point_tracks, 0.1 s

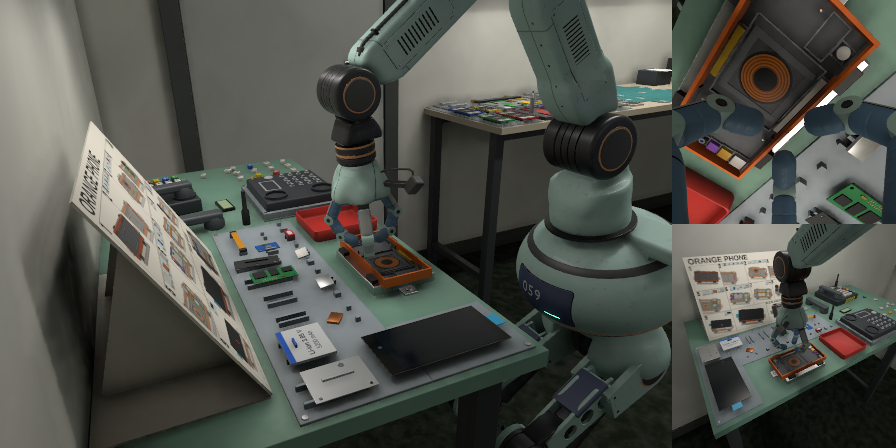R 52 37 815, 14 89 43, -85 33 -42, 31, tips 0 -24 132, 21 12 132, -20 12 132. Base. Camera 394, -4 -92 -38
0: (358.1, 177.3, 0.764)
1: (379.4, 240.3, 0.825)
2: (353.7, 251.3, 0.804)
3: (0.000, -0.024, 0.132)
4: (0.021, 0.012, 0.132)
5: (-0.020, 0.012, 0.132)
base: (0.000, 0.000, 0.000)

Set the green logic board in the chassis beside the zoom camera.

0: (336.9, 178.5, 0.762)
1: (355.6, 242.5, 0.824)
2: (336.2, 252.5, 0.801)
3: (0.000, -0.021, 0.130)
4: (0.014, 0.008, 0.129)
5: (-0.015, 0.008, 0.129)
